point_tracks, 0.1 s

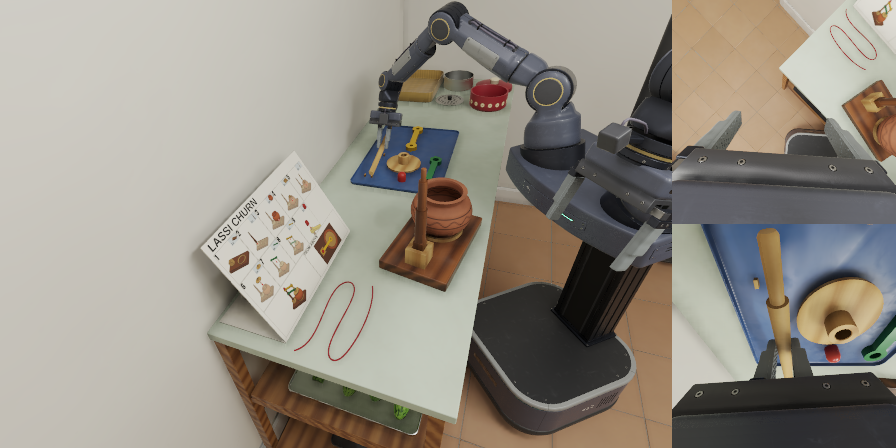R 174 -294 1458, -10 95 30, 94 18 -28, 17. L 361 16 563, -24 82 52, -31 -58 76, 110. Base. Camera 781, -9 -77 -63
0: (385.9, 110.9, 1.423)
1: (376.7, 143.6, 1.463)
2: (386.4, 144.8, 1.453)
10: (639.3, 158.8, 0.500)
11: (552.4, 209.3, 0.612)
12: (624.4, 263.5, 0.514)
base: (0.000, 0.000, 0.000)

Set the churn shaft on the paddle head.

0: (390.6, 106.0, 1.353)
1: (383.4, 140.1, 1.405)
2: (388.9, 140.8, 1.401)
10: (639.4, 158.7, 0.500)
11: (552.4, 209.1, 0.612)
12: (624.3, 263.5, 0.514)
